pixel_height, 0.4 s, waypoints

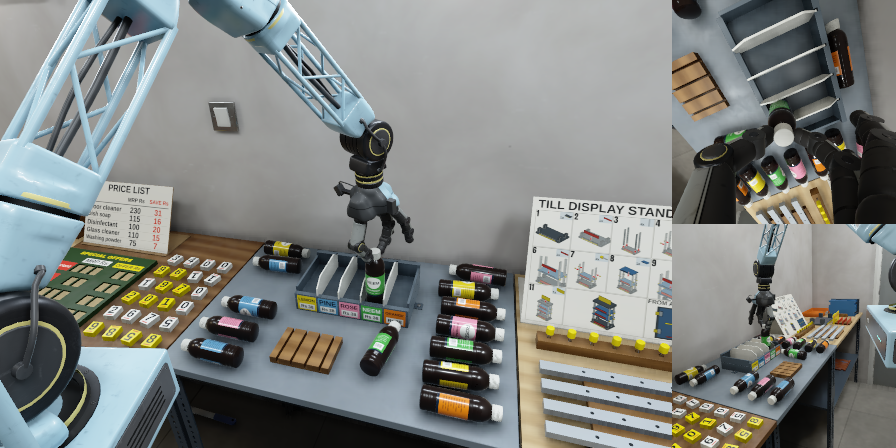R 58 531 864, 5 100 6, 70 -8 71, 21, tips 0 -24 175, 30 95 176, 0 20 177, -30 94 176. Base. Camera 717, -3 47 88, 100 6 0

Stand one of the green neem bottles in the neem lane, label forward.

R374250183500500500499t500499500i500500500m500500500r500500500
